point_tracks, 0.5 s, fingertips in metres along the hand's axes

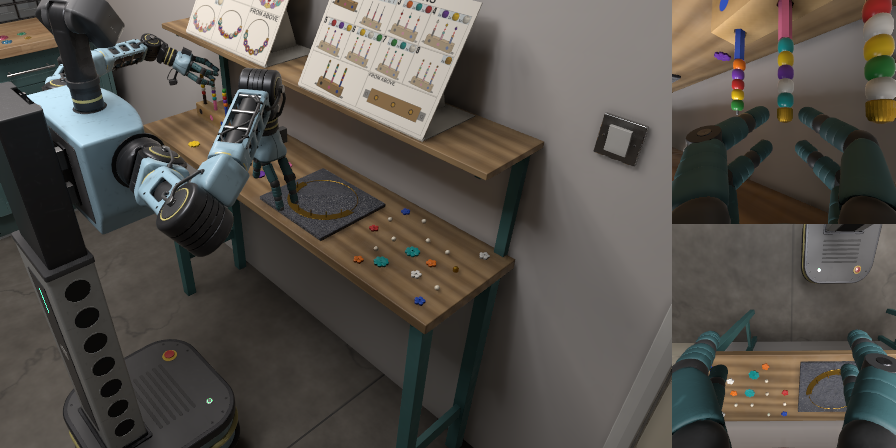R -143 -75 1192, -1 81 58, -67 -44 60, 112, tips 19 -66 131, 19 66 131, -19 66 131, -19 -66 131. L -421 -507 1956, 88 33 35, -10 -58 81, 25, tips 18 21 131, 19 -21 131, -19 -19 131, -19 19 131. Base. Camera 1706, 1 -81 -58
0: (262.9, 135.0, 1.122)
1: (286.1, 200.0, 1.153)
2: (248.1, 174.7, 1.231)
3 thumb: (0.019, -0.066, 0.131)
4 index: (0.019, 0.066, 0.131)
5 middle: (-0.019, 0.066, 0.131)
6 ring: (-0.019, -0.066, 0.131)
10: (177.7, 59.7, 1.915)
11: (212.3, 72.4, 1.975)
12: (211.4, 77.3, 1.938)
13 thumb: (0.018, 0.021, 0.131)
14 index: (0.019, -0.021, 0.131)
15 middle: (-0.019, -0.019, 0.131)
16 ring: (-0.019, 0.019, 0.131)
base: (0.000, 0.000, 0.000)

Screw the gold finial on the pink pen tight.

10: (177.6, 63.3, 1.889)
11: (209.3, 72.9, 1.976)
12: (212.8, 77.3, 1.943)
13 thumb: (0.018, 0.020, 0.131)
15 middle: (-0.019, -0.020, 0.131)
16 ring: (-0.019, 0.021, 0.131)
